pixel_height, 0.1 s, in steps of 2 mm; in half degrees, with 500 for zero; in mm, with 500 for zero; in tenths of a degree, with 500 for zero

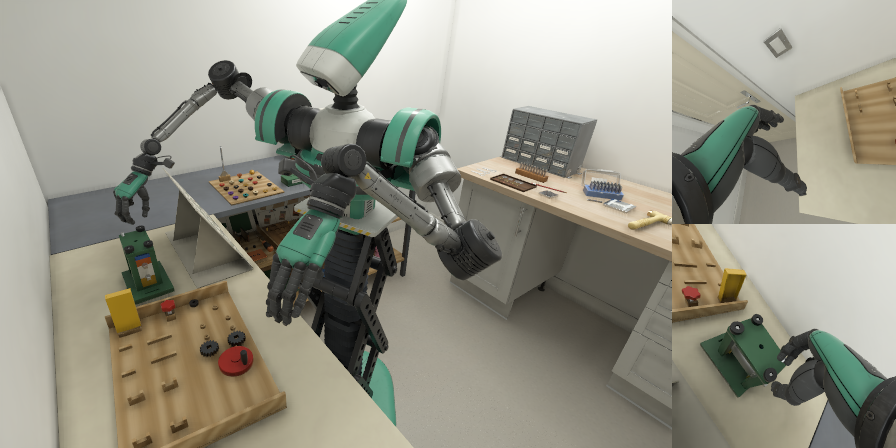R -612 566 1057, -1 100 1, -51 0 -86, 34, tips 14 22 124, 24 71 125, 7 71 125, -10 40 62, -21 40 57. L -56 397 492, 0 100 0, 55 0 83, 96, tips 15 12 123, 21 -106 124, 4 -106 125, -13 -107 122, -28 -104 102. Base. Camera 1631, 1 48 88, 100 -2 0

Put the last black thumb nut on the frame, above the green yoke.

R137216533500500500501t500500500i500499500m500500500r500500501l500500502 L297290617 B500500500
